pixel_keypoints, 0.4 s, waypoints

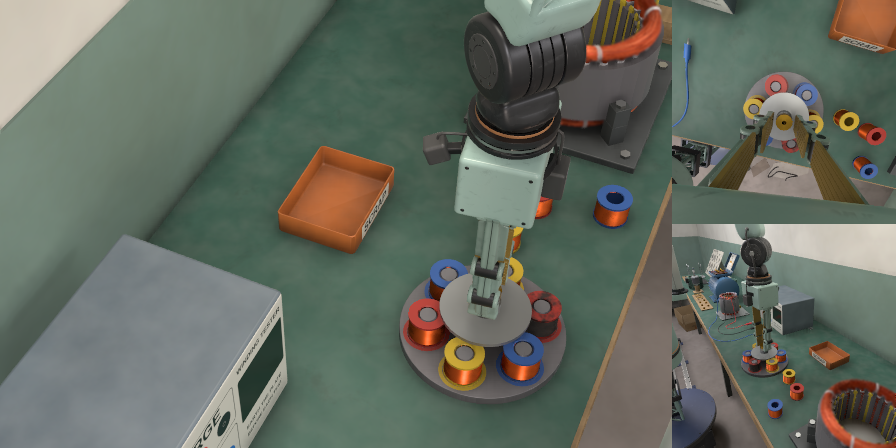R 176 67 1249, 1 67 74, 31 -70 64, 41. Camera 1066, -1 -68 -74

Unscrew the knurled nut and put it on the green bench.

R662480500637598509664574491
